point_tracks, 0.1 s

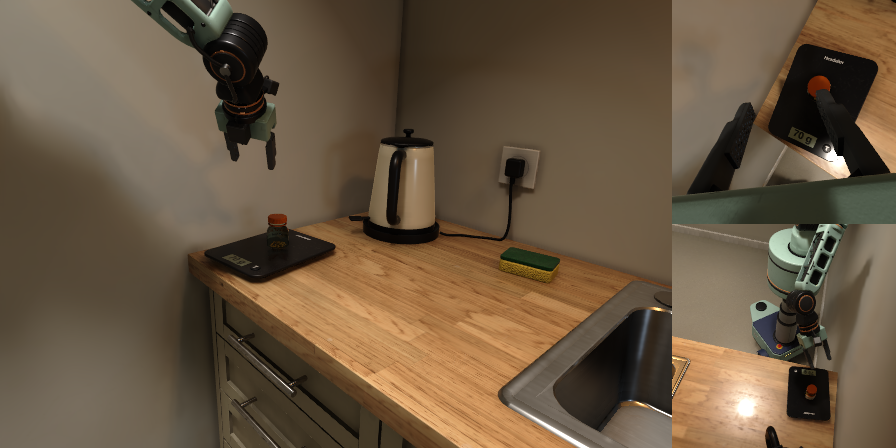R -152 -117 808, -5 55 83, 97 24 -10, 60. Camera 338, 3 -95 -31
0: (244.6, 109.9, 0.708)
1: (232.0, 154.8, 0.812)
2: (273.0, 164.5, 0.805)

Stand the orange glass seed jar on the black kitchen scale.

0: (245.5, 109.9, 0.708)
1: (232.8, 154.9, 0.812)
2: (273.8, 164.6, 0.804)
